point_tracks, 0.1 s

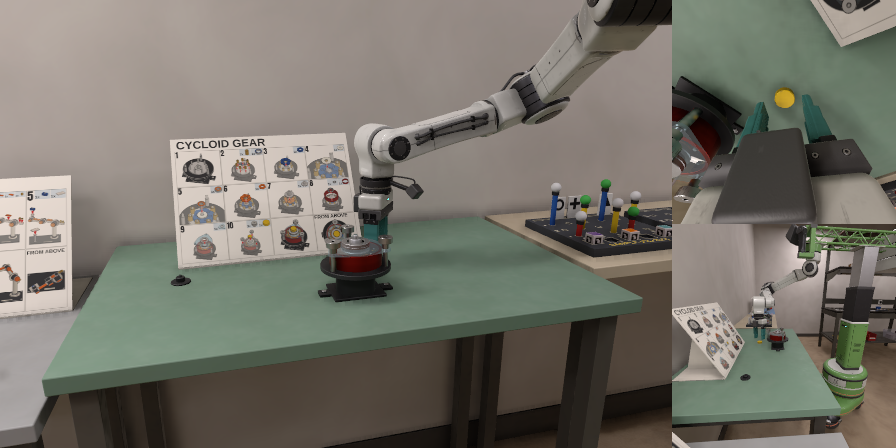R 87 50 1073, 2 96 27, 36 -26 89, 50. Base. Camera 389, -1 -96 -28
0: (375.3, 191.6, 1.041)
1: (370.2, 251.1, 1.042)
2: (379.7, 241.3, 1.105)
base: (0.000, 0.000, 0.000)

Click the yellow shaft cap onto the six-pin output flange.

0: (375.9, 195.5, 1.043)
1: (370.8, 254.8, 1.045)
2: (380.3, 244.8, 1.108)
